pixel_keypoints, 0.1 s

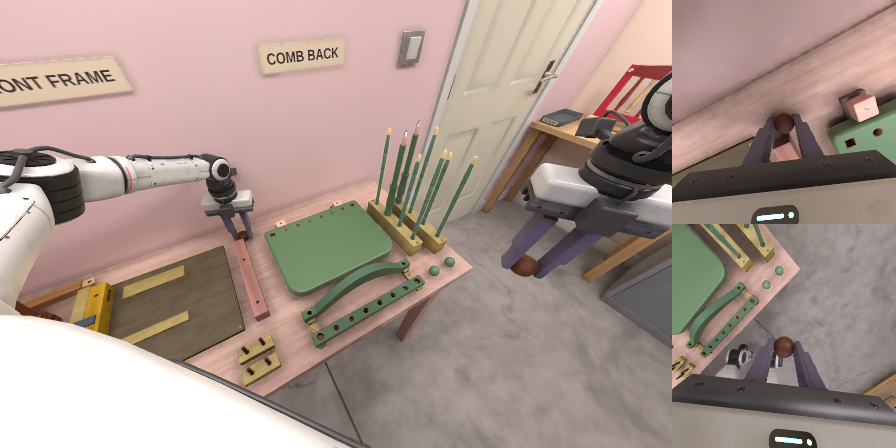R 316 67 376, 0 69 72, 92 28 -27, 35. L -310 38 751, 0 70 71, 98 -13 13, 36. Base. Camera 1313, 0 -70 -72

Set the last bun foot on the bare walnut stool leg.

R732458572675534543689540569 L392461457413502462398505463 B500500500
